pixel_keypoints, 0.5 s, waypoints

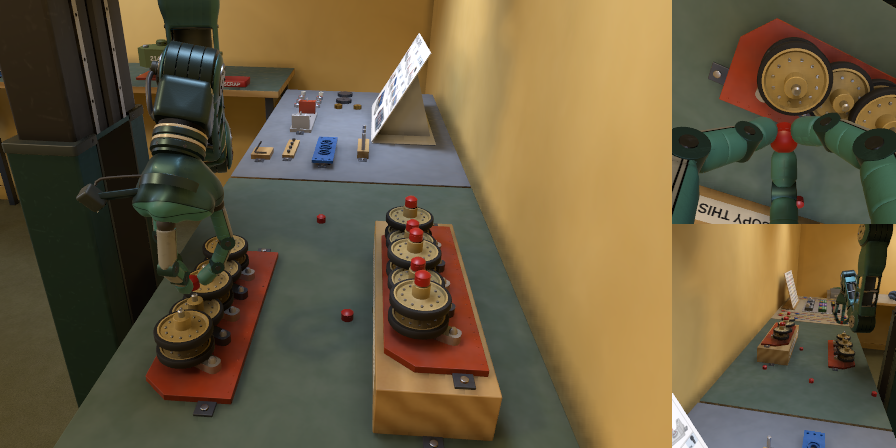R -181 64 648, -2 89 46, 15 -45 88, 13, tips 0 -14 152, 13 7 152, -14 8 152. Base. Camera 500, 2 -89 -46

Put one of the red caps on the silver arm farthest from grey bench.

R328461521337597528343583510t500509495i487493492m513493493 B500500500
